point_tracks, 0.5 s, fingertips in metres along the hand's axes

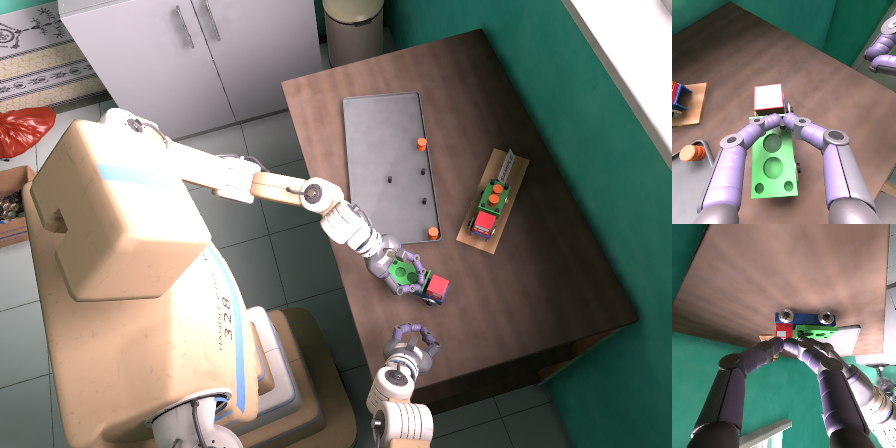R 169 215 1156, 34 -28 90, -91 -35 23, 0, tips 0 -8 145, 0 6 146. L 177 130 1238, 70 57 43, -48 82 -31, 0, tips 0 7 144, 0 -10 145. Base. Camera 1257, -6 -43 -90
0: (405.0, 358.5, 1.049)
1: (423.2, 331.2, 1.154)
2: (413.9, 327.3, 1.159)
3 thumb: (0.000, -0.008, 0.145)
4 index: (0.000, 0.006, 0.146)
10: (379.7, 252.7, 1.186)
11: (414.5, 287.0, 1.235)
12: (418.6, 278.9, 1.241)
13 thumb: (0.000, 0.007, 0.144)
14 index: (0.000, -0.010, 0.145)
base: (0.000, 0.000, 0.000)

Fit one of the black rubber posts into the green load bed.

0: (404.9, 358.5, 1.049)
1: (423.1, 331.2, 1.154)
2: (413.9, 327.3, 1.159)
3 thumb: (0.000, -0.005, 0.144)
4 index: (0.000, 0.002, 0.144)
10: (379.3, 254.9, 1.197)
11: (413.9, 288.7, 1.245)
12: (417.8, 280.9, 1.251)
13 thumb: (0.000, -0.020, 0.127)
14 index: (0.000, 0.031, 0.115)
